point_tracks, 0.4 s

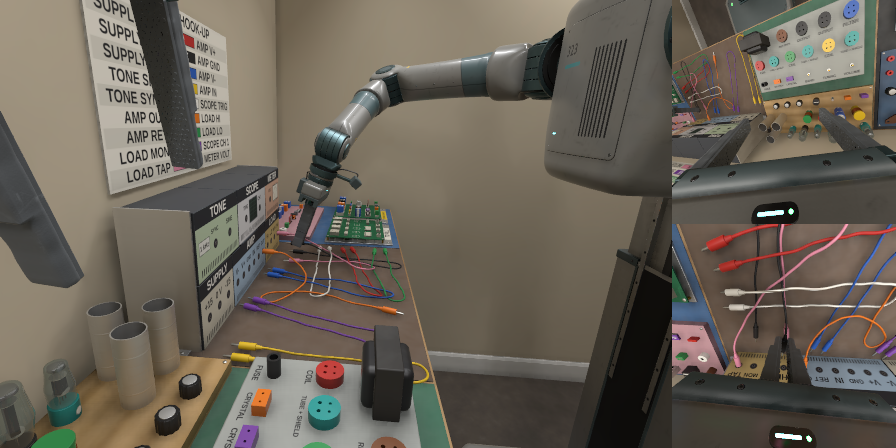R -96 43 938, -34 89 32, -19 27 -95, 11. L -136 -20 242, -3 81 58, -17 57 -81, 128. Base. Camera 367, 3 -96 -28
0: (312.7, 197.5, 0.900)
1: (299.6, 237.6, 0.953)
2: (296.2, 241.2, 0.924)
10: (57.6, -22.8, 0.172)
11: (40.8, 267.2, 0.182)
12: (187.0, 149.2, 0.301)
base: (0.000, 0.000, 0.000)

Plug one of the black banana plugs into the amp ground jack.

0: (299.3, 201.5, 0.801)
1: (284.5, 247.4, 0.845)
2: (282.3, 250.3, 0.826)
10: (55.0, -21.8, 0.172)
11: (38.6, 269.1, 0.182)
12: (185.8, 150.0, 0.301)
